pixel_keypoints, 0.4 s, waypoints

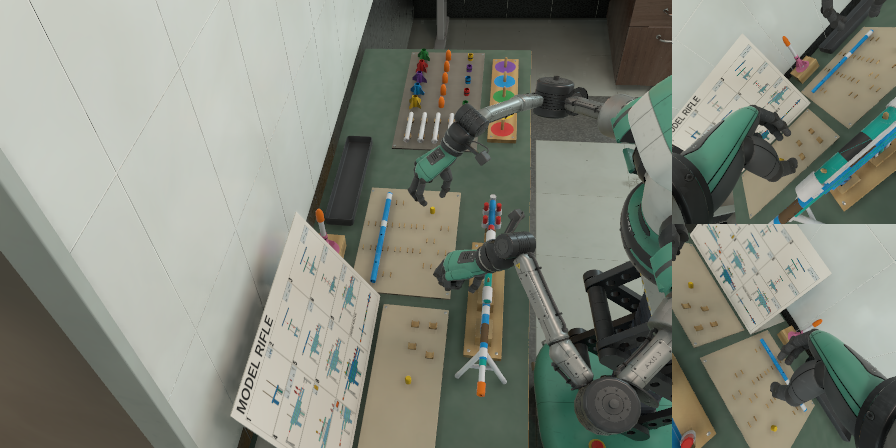R 240 -68 1628, 11 66 74, -95 30 -12, 36, tips 15 21 124, 24 72 125, 6 72 125, -10 40 65, -21 39 59. L 277 135 1454, 10 67 74, 91 24 -34, 36, tips 15 -21 124, 24 -72 126, 6 -72 125, -10 -40 66, -21 -39 60. Base. Camera 2188, -12 -67 -74

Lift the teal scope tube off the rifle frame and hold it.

R594400451603451454585462452t500500500i500500500m500499500r500500500l500500500 L652490506660546509637543503t500501500i500501500r500499499l501500499 B500500500
